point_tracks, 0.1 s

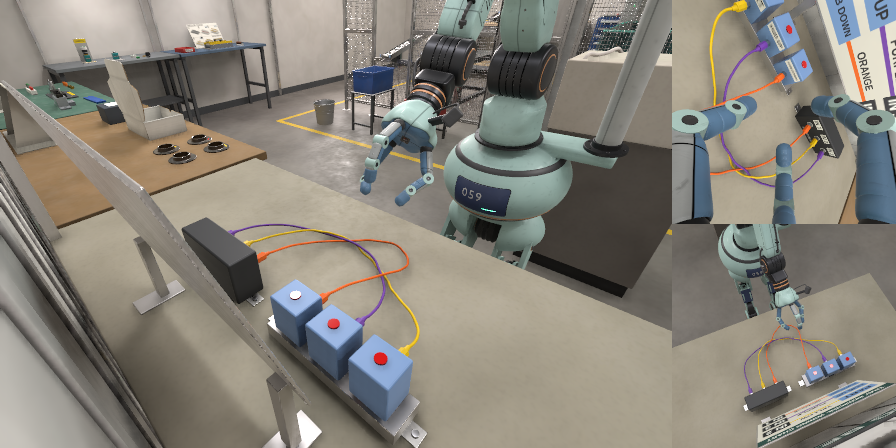R 70 -60 539, -48 87 -15, -88 -47 7, 60, tips 0 -38 147, 33 19 147, -33 19 147. Base. Camera 432, -4 -84 -55
0: (412.6, 123.1, 0.556)
1: (401.4, 196.8, 0.536)
2: (357.1, 173.7, 0.542)
3: (0.000, -0.038, 0.147)
4: (0.033, 0.019, 0.147)
5: (-0.033, 0.019, 0.147)
base: (0.000, 0.000, 0.000)

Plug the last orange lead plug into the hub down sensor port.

0: (413.7, 121.0, 0.554)
1: (402.7, 195.0, 0.535)
2: (358.1, 171.8, 0.540)
